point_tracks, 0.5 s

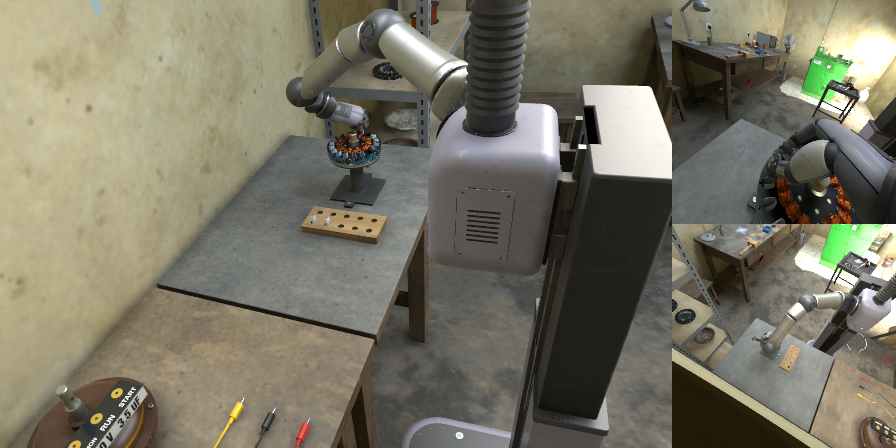R 65 -254 1332, 32 32 89, 91 14 -38, 0, tips 14 31 104, 14 48 106, 5 38 53, -9 36 46. Base. Camera 1586, -11 -79 -61
0: (345.9, 100.9, 1.225)
1: (356.4, 125.2, 1.336)
2: (363.6, 125.7, 1.328)
3: (0.014, 0.031, 0.104)
4: (0.014, 0.048, 0.106)
5: (0.005, 0.038, 0.053)
6: (-0.009, 0.036, 0.046)
base: (0.000, 0.000, 0.000)

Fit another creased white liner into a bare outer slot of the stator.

0: (345.0, 100.8, 1.225)
1: (355.1, 125.2, 1.337)
2: (363.2, 125.7, 1.328)
3: (0.014, 0.028, 0.104)
4: (0.014, 0.050, 0.106)
